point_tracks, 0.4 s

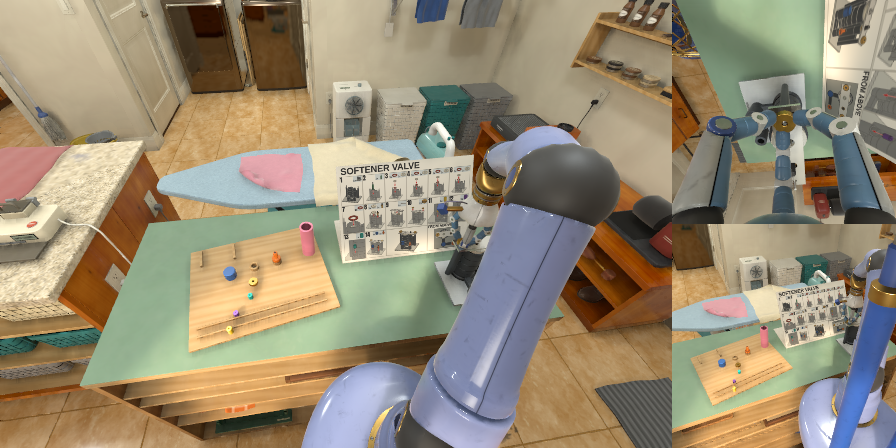R 341 45 774, -1 70 71, 49 -62 62, 19, tips 0 -18 145, 17 10 145, -13 6 146. Base. Camera 750, 0 -70 -72
0: (479.6, 206.2, 0.688)
1: (461.5, 244.6, 0.762)
2: (464.7, 235.0, 0.786)
3: (0.000, -0.018, 0.145)
4: (0.017, 0.010, 0.145)
5: (-0.013, 0.006, 0.146)
base: (0.000, 0.000, 0.000)

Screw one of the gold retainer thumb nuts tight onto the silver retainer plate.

0: (477.8, 206.7, 0.689)
1: (456.9, 240.2, 0.774)
2: (465.6, 239.3, 0.776)
3: (0.000, -0.005, 0.139)
4: (-0.001, -0.001, 0.134)
5: (0.008, -0.002, 0.134)
